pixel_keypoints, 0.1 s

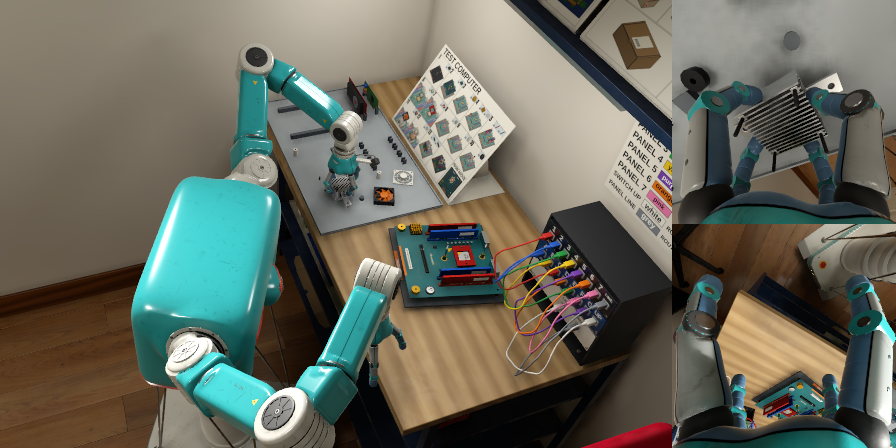R 60 245 1255, -5 68 73, -14 -73 67, 126, tips 0 -73 123, 72 0 123, 0 72 123, -72 0 123. L 16 -111 1846, -5 67 74, 59 62 -52, 56, tips 0 34 123, 35 0 123, 0 -35 123, -35 0 123. Base. Camera 1326, 5 -68 -73

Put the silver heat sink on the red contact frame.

R535631500r500500500 L507389493511445495499427491t500478492i469500487m500532487r531500487 B500500500
